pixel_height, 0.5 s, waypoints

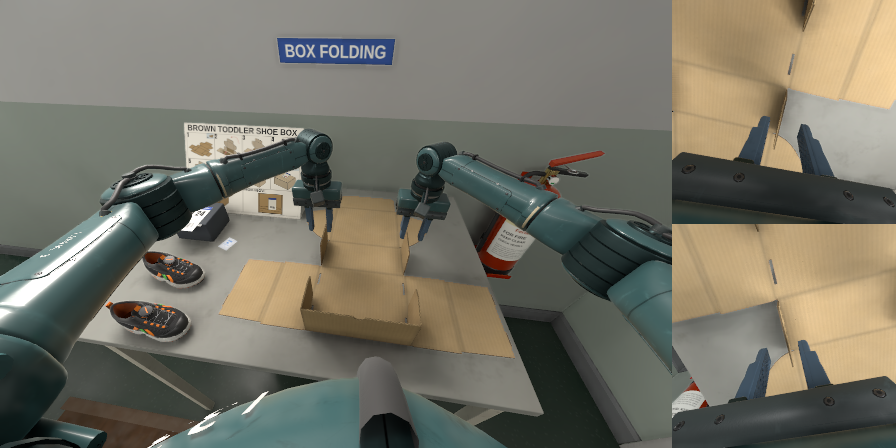R 198 424 444, -4 100 -3, -99 -3 15, 36. L -41 407 457, 2 100 -7, -99 3 14, 36. Base. Head 9 41. Camera 531, 0 66 75, 100 0 0

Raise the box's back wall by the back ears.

R409229108497499497500 L320222136495500504500
